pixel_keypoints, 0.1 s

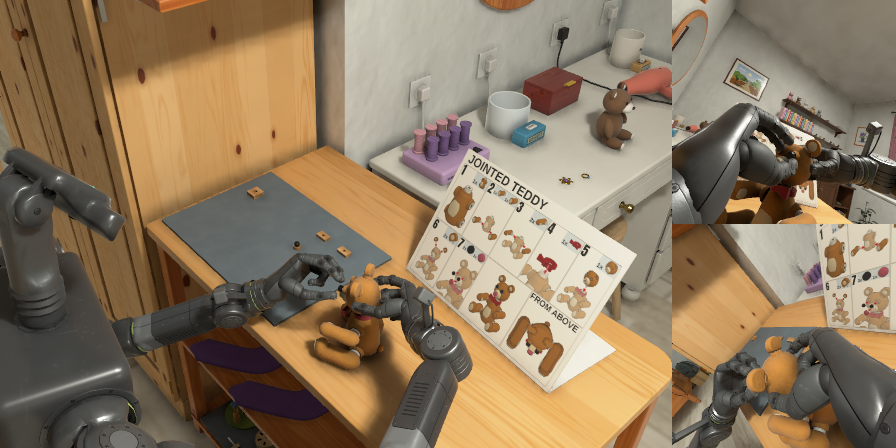R 53 132 1279, -86 -4 52, 46 -54 71, 34, tips 14 19 124, 14 90 124, 6 45 63, -10 43 56, -22 41 51. L -5 114 1292, 88 28 -37, -34 94 -9, 18, tips 15 -30 125, 24 -63 126, 6 -63 125, -10 -40 66, -21 -39 59. Base. Camera 1028, -1 -80 -61

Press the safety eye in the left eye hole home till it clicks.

R588616501524616505532597497t502538486i507443485m500499501r500500500l500500500 L441562500493603500499579500t500498500i500502500m500501500r500500500l500500500 B500500500
